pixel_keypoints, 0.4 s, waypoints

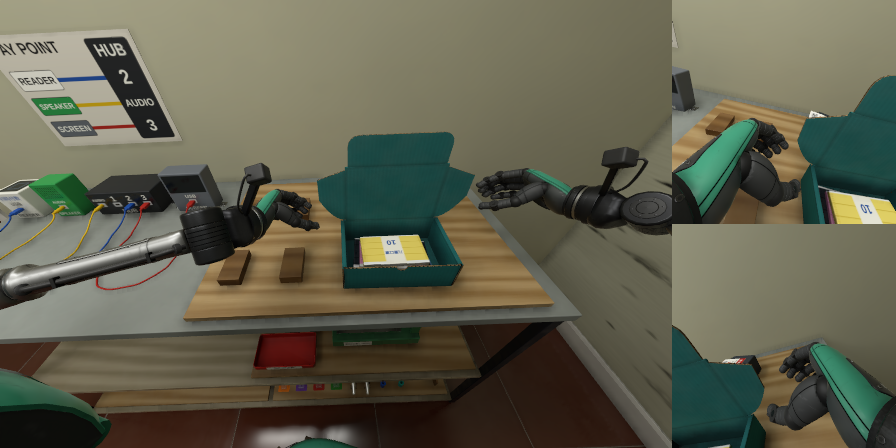R 332 -64 500, -74 19 64, 33 -74 59, 48, tips 15 15 124, 21 78 126, 4 78 125, -12 79 122, -27 81 109. L -58 -19 487, 73 23 64, 37 65 -66, 48, tips 15 -16 124, 21 -78 126, 4 -78 125, -13 -79 121, -28 -81 109. Base. Head 13 32. Camera 1271, -4 -75 -66

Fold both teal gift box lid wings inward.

R708440527635467506637442524t500500500i500499500m500500500r500500500l500500500 L419448572477467552467447541t500500500i500500500m500501500r500500500l500501499
